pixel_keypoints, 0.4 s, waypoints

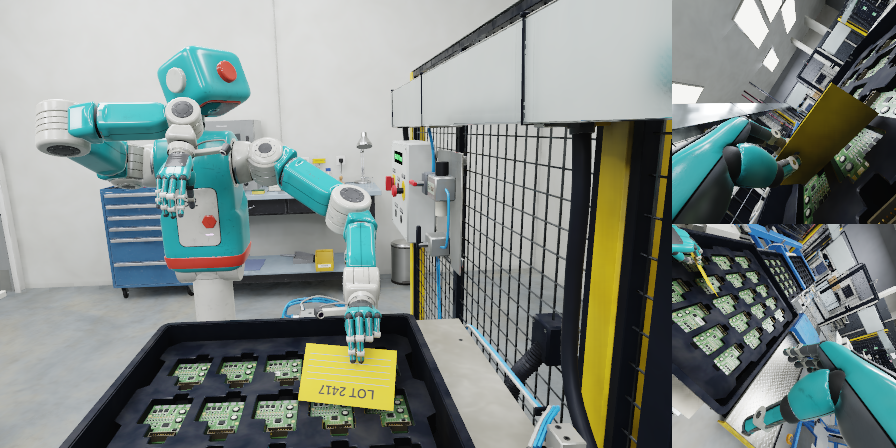R -247 -26 749, 3 98 21, 2 21 -98, 63, tips 10 -8 81, 14 69 82, 3 70 83, -8 70 80, -19 69 68. L 28 182 624, 1 85 -52, 8 52 85, 0, tips 9 -26 81, 14 -34 83, 3 -35 82, -7 -28 37, -14 -28 34. Camera 389, -3 -98 -21

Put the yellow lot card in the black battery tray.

R342364500 L515576503t503490496i499508496m500504498r500500500l500500500
